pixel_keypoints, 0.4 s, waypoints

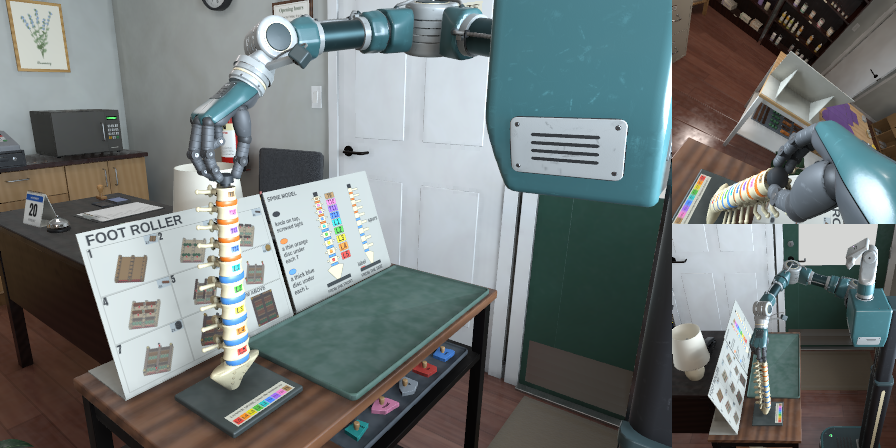R -171 -81 744, 1 97 26, -73 18 -66, 20, tips 16 30 124, 24 64 125, 6 66 125, -10 42 57, -22 41 51. Base. Camera 522, -1 -96 -27

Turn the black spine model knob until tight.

R383301502397420487380421518t499511497i499495499m499496499r501500500l500500500 B500500500
